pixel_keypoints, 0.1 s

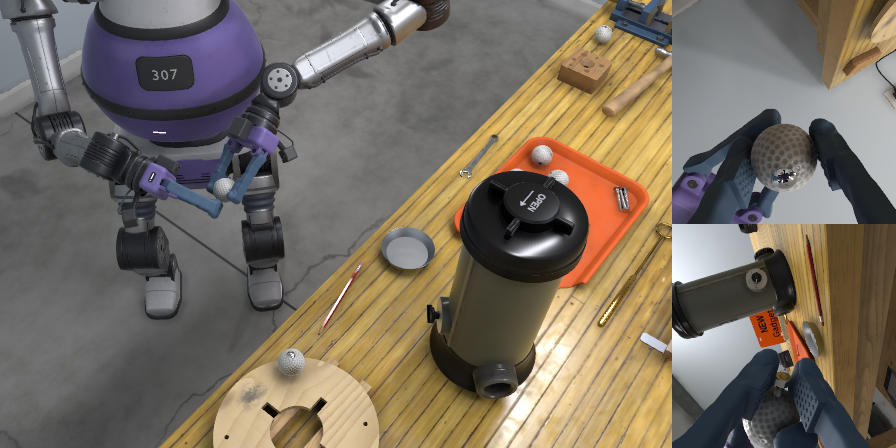R -214 -29 1242, 91 42 -4, -1 13 99, 10. L -192 -59 1246, -43 89 -12, 74 28 -61, 38. Camera 1059, 2 -65 -76

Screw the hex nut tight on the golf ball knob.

R315431499375473504377476496 L420357500392448508386446492
